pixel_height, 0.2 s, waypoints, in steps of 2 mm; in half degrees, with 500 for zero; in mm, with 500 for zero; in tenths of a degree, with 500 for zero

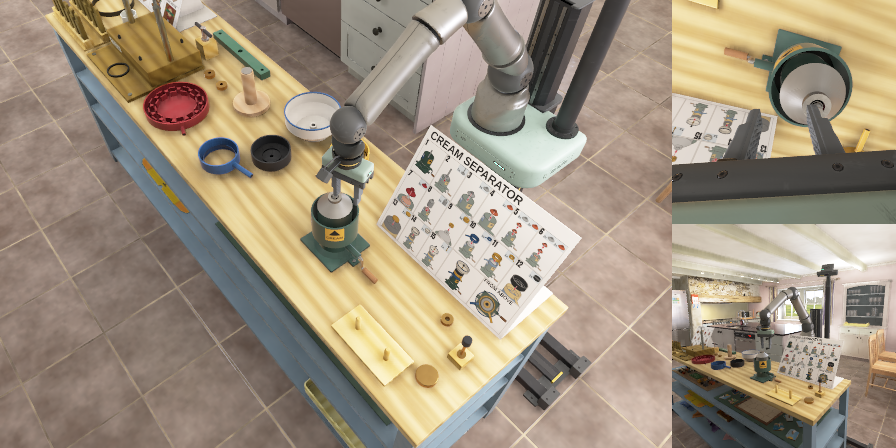R 29 1010 856, 1 100 0, -85 0 52, 45. Base. Camera 2049, 0 80 60, 100 0 0

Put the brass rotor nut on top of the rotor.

R363207514500500500500 B500500500
